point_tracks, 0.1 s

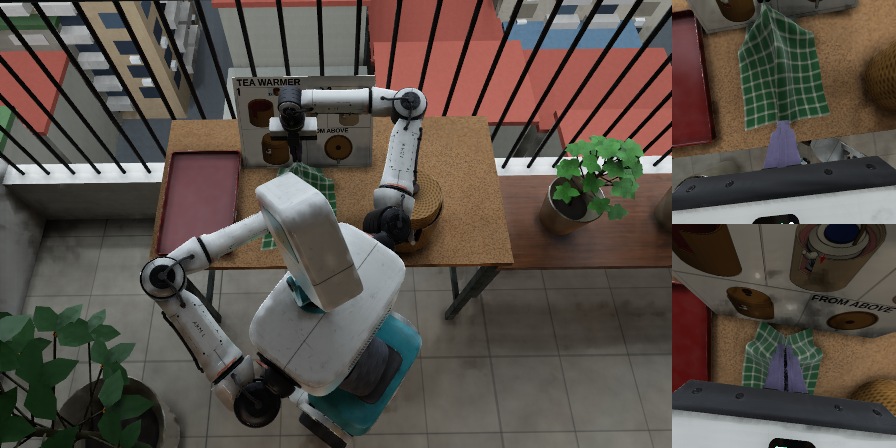R -119 -204 1446, -1 43 90, 100 -1 2, 2. L -112 22 1337, 0 19 98, 100 -1 1, 0. Base. Camera 1335, -1 -43 -90
0: (293.3, 132.6, 1.338)
1: (292.4, 156.2, 1.446)
2: (299.7, 156.1, 1.446)
10: (291.5, 222.5, 1.219)
11: (298.7, 230.6, 1.337)
12: (291.6, 230.7, 1.337)
base: (0.000, 0.000, 0.000)

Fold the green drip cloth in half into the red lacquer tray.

0: (291.3, 129.4, 1.325)
1: (290.4, 153.6, 1.433)
2: (298.0, 153.5, 1.433)
10: (289.6, 219.6, 1.206)
11: (297.2, 228.2, 1.324)
12: (289.1, 228.3, 1.323)
